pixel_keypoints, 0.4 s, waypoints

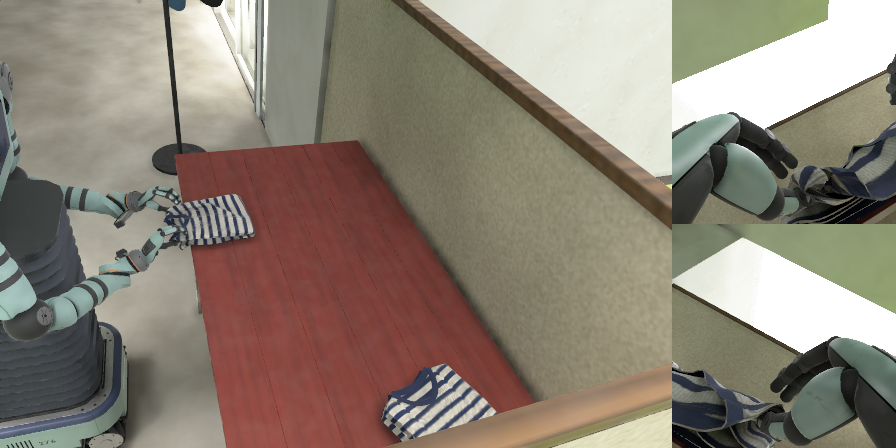R -439 33 1426, 67 -15 73, 40 -75 -52, 20, tips 13 22 104, 18 55 105, 4 55 105. L -490 -56 1533, 91 40 12, -40 75 52, 19, tips 13 -23 104, 18 -55 105, 4 -55 105. Base. Camera 1818, 11 -76 -64

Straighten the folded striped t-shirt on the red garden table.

R304528503343523500345512505t500506500i500492500m500492500 L301448501337478498339468503t500494500i500508500m500508500 B500500500
